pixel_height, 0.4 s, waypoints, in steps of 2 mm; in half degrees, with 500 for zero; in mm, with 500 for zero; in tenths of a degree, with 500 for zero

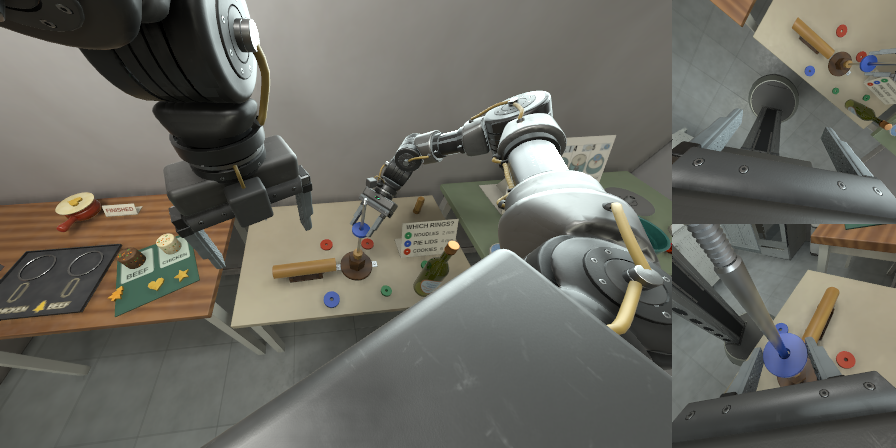R 83 568 450, -52 67 -53, -71 0 70, 58. L -95 240 173, 0 100 0, 86 0 50, 110. Base. Camera 1492, 0 77 63, 100 0 0

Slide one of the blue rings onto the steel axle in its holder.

R358244413501500500490 L263237626 B500500500
